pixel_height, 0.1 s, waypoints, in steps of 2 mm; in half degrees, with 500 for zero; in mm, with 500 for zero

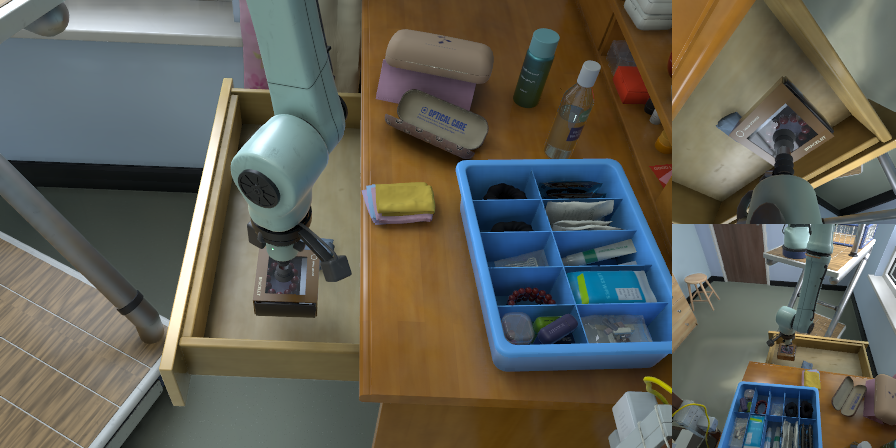R -47 680 472, -1 100 0, -53 0 -85, 0. Camera 1361, 2 77 63, 100 -3 0

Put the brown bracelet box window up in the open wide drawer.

R283284329500493499500
